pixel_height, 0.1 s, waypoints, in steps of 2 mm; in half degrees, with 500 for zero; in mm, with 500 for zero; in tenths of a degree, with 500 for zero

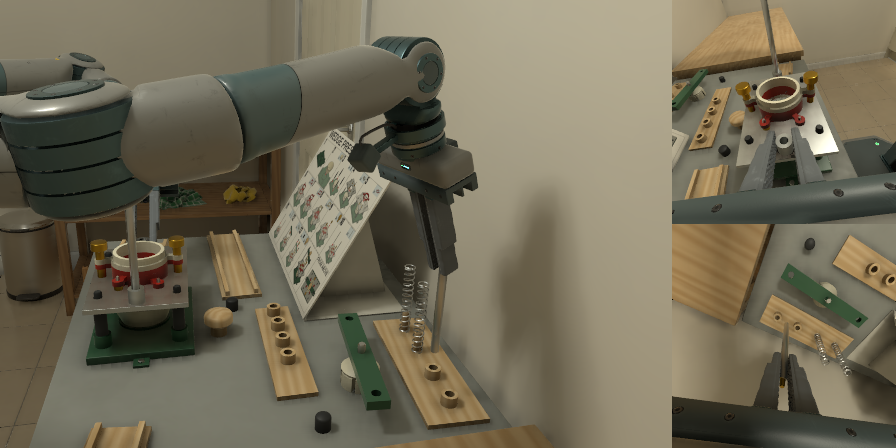R 152 305 701, 29 94 18, -53 0 85, 11. L -330 410 975, 20 56 -81, -97 1 -24, 24. Base. Camera 1326, 1 35 94, 100 -4 0

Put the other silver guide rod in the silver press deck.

R370198542500472500489 L142242457500500500490 B499501500
